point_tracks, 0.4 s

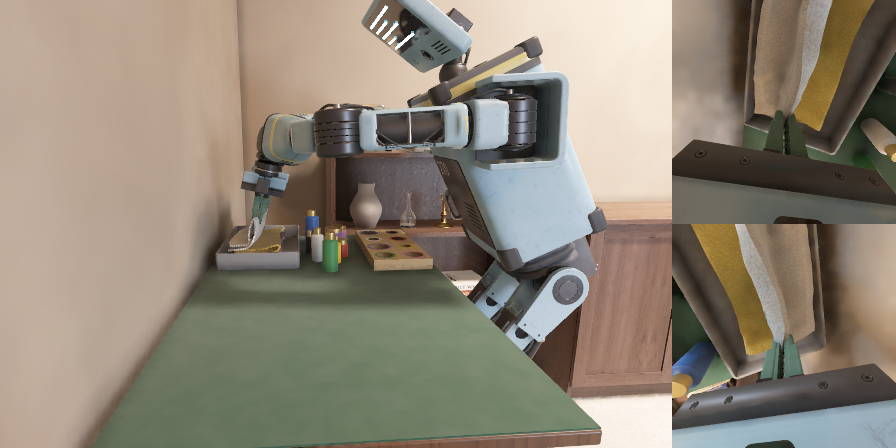R -225 -49 1303, -24 95 18, -97 -22 -12, 4. L -212 -14 1133, -24 95 18, 97 22 13, 4. Base. Camera 338, 0 -98 -21
0: (270.2, 168.9, 1.281)
1: (265.9, 207.9, 1.304)
2: (258.1, 206.2, 1.301)
10: (265.2, 174.0, 1.111)
11: (260.4, 218.7, 1.135)
12: (251.5, 216.7, 1.132)
base: (0.000, 0.000, 0.000)

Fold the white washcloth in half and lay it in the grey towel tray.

0: (277.2, 176.0, 1.287)
1: (273.4, 214.7, 1.311)
2: (267.0, 213.4, 1.309)
10: (273.4, 182.0, 1.117)
11: (269.1, 226.3, 1.141)
12: (261.7, 224.9, 1.138)
